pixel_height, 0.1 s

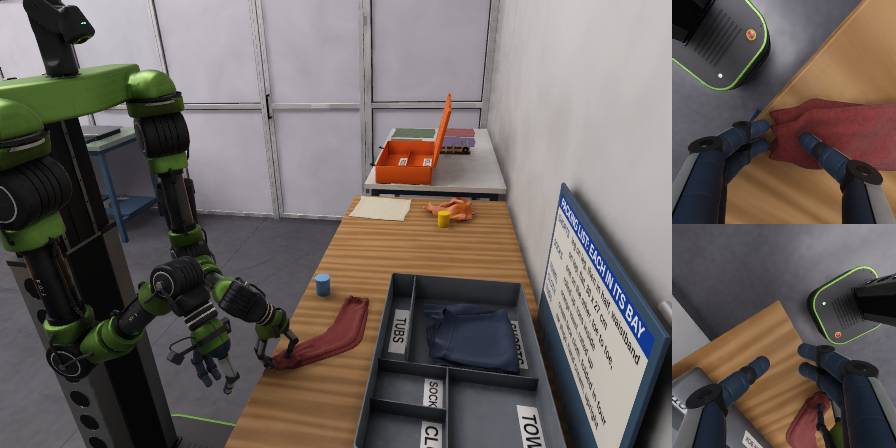R -269 657 666, 0 100 0, -79 0 62, 30, tips 0 -24 145, 12 23 147, -12 23 146. L -196 831 925, 5 100 2, 91 -5 41, 32, tips 0 25 145, 12 -24 146, -12 -24 147. Base. Camera 849, -2 42 91, 100 5 0

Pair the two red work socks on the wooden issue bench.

R219381192t500500500i500501500m500501500 L279356018500500499492t500495500i500504500m500505500 B500500500
